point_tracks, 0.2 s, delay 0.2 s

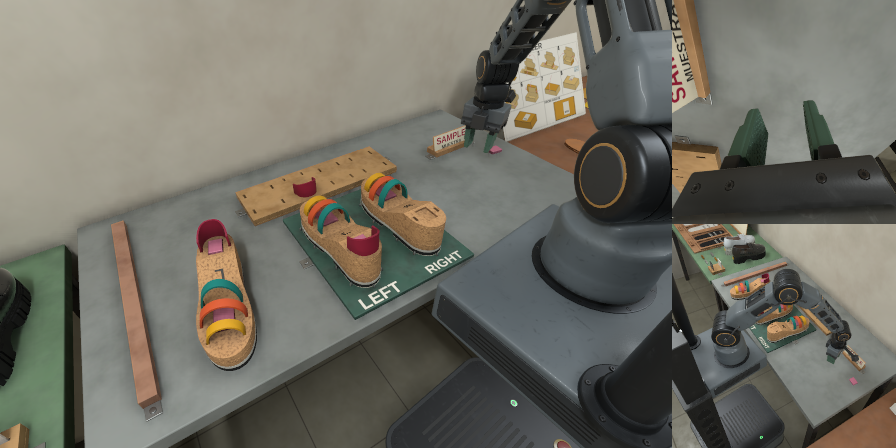R 366 -208 927, 4 76 65, 79 38 -49, 41. Base. Camera 555, -5 -75 -66
0: (488.7, 95.8, 0.849)
1: (466.4, 138.9, 0.942)
2: (489.7, 145.2, 0.913)
base: (0.000, 0.000, 0.000)

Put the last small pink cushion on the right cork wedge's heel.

0: (504.9, 92.5, 0.917)
1: (484.9, 131.4, 1.016)
2: (502.4, 140.1, 0.975)
